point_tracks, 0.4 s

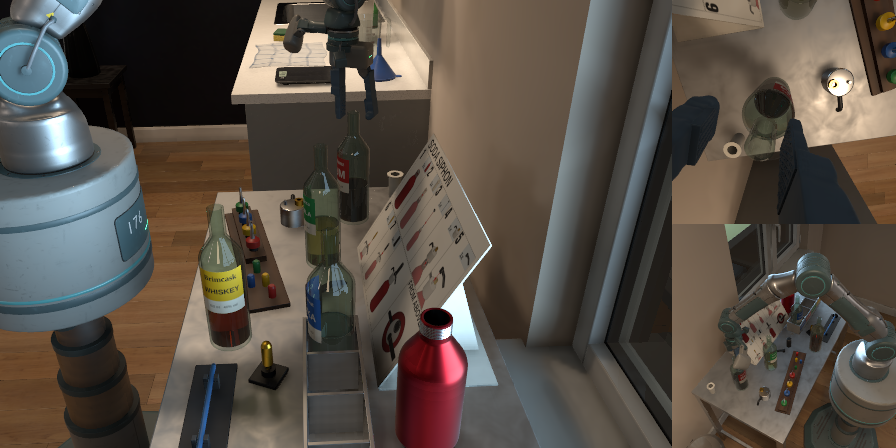R 16 -242 1309, 1 87 49, -92 -18 34, 55. Base. Camera 707, -1 -87 -50
0: (342.3, 54.7, 1.250)
1: (358.7, 112.9, 1.296)
2: (326.4, 108.7, 1.322)
base: (0.000, 0.000, 0.000)

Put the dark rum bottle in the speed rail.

0: (347.1, 68.5, 1.278)
1: (363.1, 124.9, 1.324)
2: (331.3, 120.7, 1.350)
